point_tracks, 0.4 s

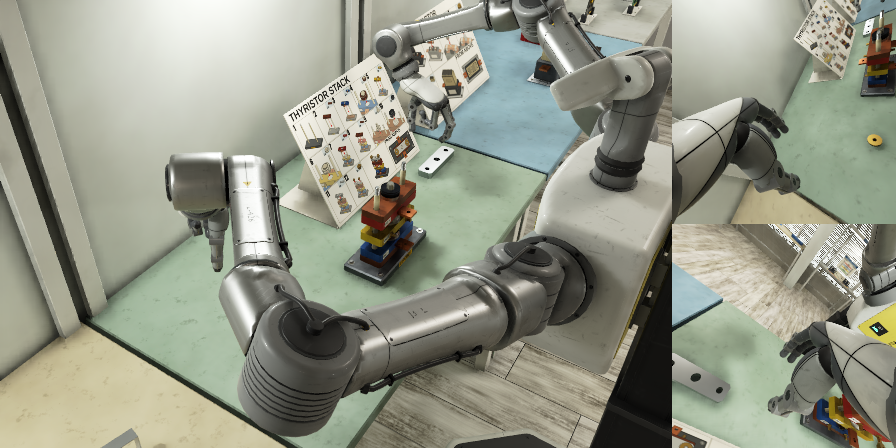R 227 -229 1609, 0 79 61, 83 34 -44, 67, tips 12 9 134, 25 93 135, 7 92 135, -11 44 71. L -197 37 1090, 0 79 62, 25 60 -76, 69, tips 12 -8 134, 26 -93 136, 7 -93 135, -11 -44 71. Base. Camera 987, 0 -79 -62
0: (431.9, 84.5, 1.535)
1: (411.9, 124.6, 1.628)
2: (443.6, 134.5, 1.589)
3: (0.012, 0.009, 0.134)
4: (0.025, 0.093, 0.135)
5: (0.007, 0.092, 0.135)
6: (-0.011, 0.044, 0.071)
10: (207.4, 185.7, 1.016)
11: (219.3, 262.4, 1.056)
12: (213.4, 228.9, 1.124)
13: (0.012, -0.008, 0.134)
14: (0.026, -0.093, 0.136)
15: (0.007, -0.093, 0.135)
16: (-0.011, -0.044, 0.071)
base: (0.000, 0.000, 0.000)

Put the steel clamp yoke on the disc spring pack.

0: (440.9, 93.5, 1.649)
1: (421.7, 130.2, 1.743)
2: (451.5, 139.7, 1.705)
3: (0.012, 0.008, 0.134)
5: (0.007, 0.093, 0.136)
6: (-0.011, 0.044, 0.070)
10: (207.3, 185.8, 1.016)
11: (219.2, 262.5, 1.056)
12: (213.4, 229.0, 1.124)
15: (0.007, -0.094, 0.135)
